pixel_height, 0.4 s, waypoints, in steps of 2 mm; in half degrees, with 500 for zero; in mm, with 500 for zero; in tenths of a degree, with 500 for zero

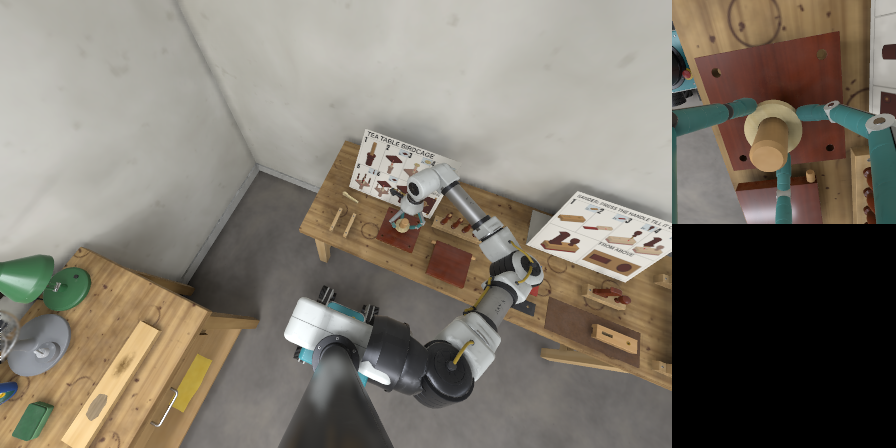R 272 1033 407, 0 100 -5, 90 2 44, 51, tips 0 -37 199, 18 10 199, -33 19 199. Base. Camera 1982, 0 93 36, 100 0 0

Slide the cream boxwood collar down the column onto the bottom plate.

R400224458500500500485t500507499i494495498m508493498 B500500500
